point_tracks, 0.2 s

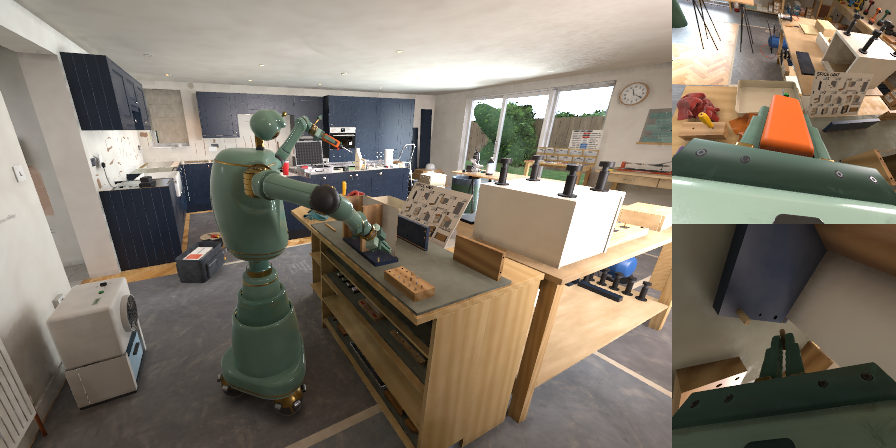R 225 112 1214, 68 56 48, 19 -76 63, 6. L -23 -518 1749, 86 41 31, 17 34 -92, 42. Base. Camera 1431, -1 -95 -32
0: (369.9, 233.7, 1.156)
1: (386.7, 251.2, 1.206)
2: (387.1, 246.3, 1.222)
10: (314.4, 130.2, 1.711)
11: (332.2, 140.3, 1.720)
12: (330.6, 139.7, 1.777)
base: (0.000, 0.000, 0.000)

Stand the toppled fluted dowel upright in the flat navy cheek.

0: (370.4, 234.7, 1.162)
1: (388.2, 250.7, 1.212)
2: (387.0, 247.7, 1.228)
10: (314.3, 130.1, 1.711)
11: (332.0, 140.1, 1.724)
12: (330.6, 139.6, 1.772)
base: (0.000, 0.000, 0.001)
